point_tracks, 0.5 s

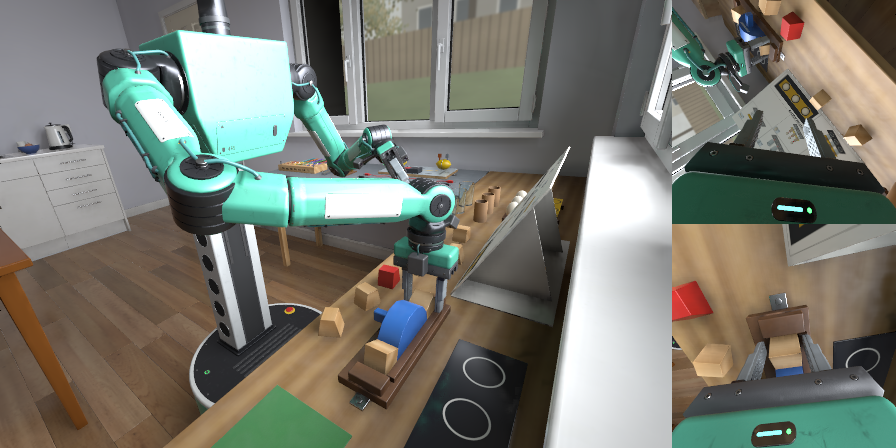R 175 153 638, 5 94 34, 79 16 -58, 54. L 194 -111 872, 32 76 -56, 43 41 80, 61. Base. Camera 430, -8 -93 -37
0: (424.6, 244.1, 0.597)
1: (405.0, 293.5, 0.660)
2: (440.3, 304.8, 0.616)
10: (387.5, 154.7, 0.939)
11: (409.2, 190.0, 0.904)
12: (401.8, 174.9, 0.839)
base: (0.000, 0.000, 0.000)

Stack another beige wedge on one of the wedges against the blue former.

0: (425.6, 221.8, 0.582)
1: (405.5, 274.6, 0.644)
2: (441.7, 284.7, 0.601)
10: (387.8, 154.3, 0.939)
11: (399.1, 192.9, 0.900)
12: (412.5, 171.3, 0.843)
